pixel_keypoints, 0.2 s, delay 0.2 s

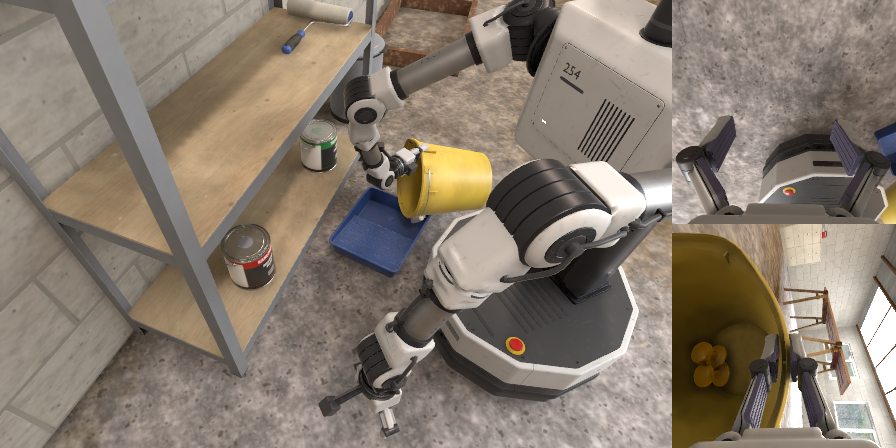R 290 -248 1398, 71 -47 53, 16 -63 -76, 10. L 71 343 793, 0 65 76, -38 -70 60, 96. Camera 1261, 0 -65 -76

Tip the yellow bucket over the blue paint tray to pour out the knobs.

R557415507579394501580388506 L541734500524726500550814500
